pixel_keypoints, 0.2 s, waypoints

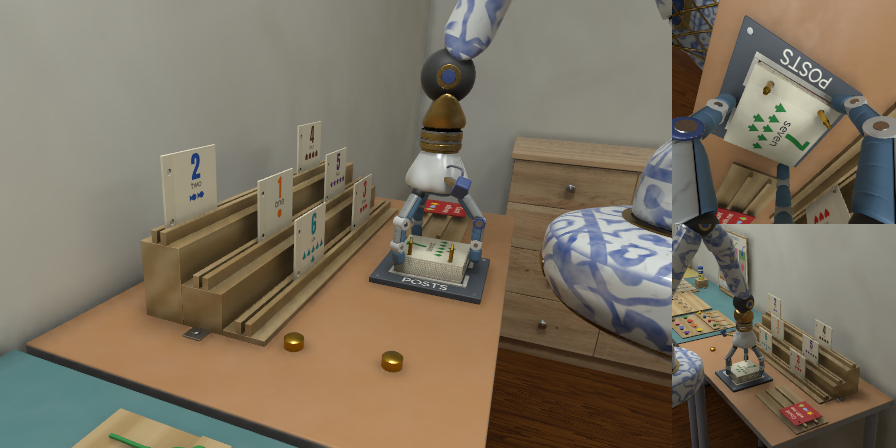R 145 34 739, -4 95 31, -93 -15 34, 118, tips 0 -68 147, 58 32 147, -59 32 147. Base. Camera 301, 5 -95 -31

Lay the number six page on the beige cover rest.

R600416499639542498547519501t500498500i503502500m498501500 B500500500
